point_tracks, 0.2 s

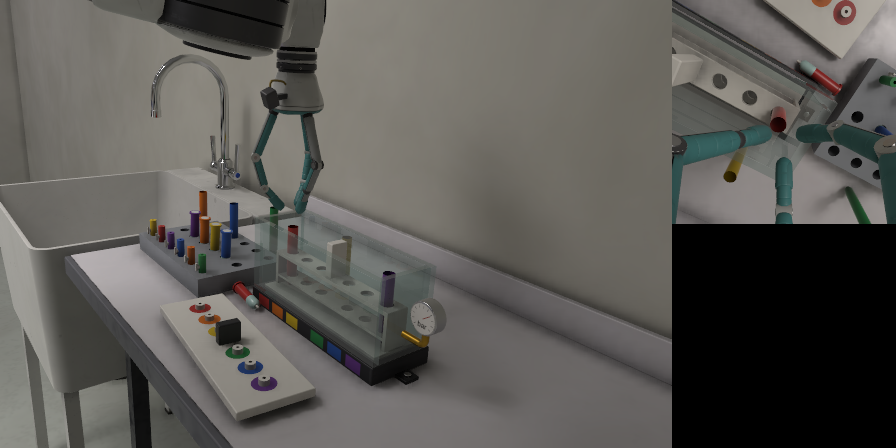R -69 -34 896, -5 95 32, -61 -28 74, 25, tips 0 -19 200, 16 9 200, -16 9 200. Base. Camera 411, 5 -95 -30
0: (293.9, 126.4, 0.858)
1: (299.7, 205.5, 0.879)
2: (284.0, 198.3, 0.913)
3: (0.000, -0.019, 0.200)
4: (0.016, 0.009, 0.200)
5: (-0.016, 0.009, 0.200)
base: (0.000, 0.000, 0.000)

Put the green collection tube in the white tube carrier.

0: (288.3, 114.9, 0.905)
1: (294.3, 190.3, 0.925)
2: (279.1, 184.1, 0.959)
3: (0.000, -0.020, 0.200)
4: (0.017, 0.010, 0.200)
5: (-0.017, 0.010, 0.200)
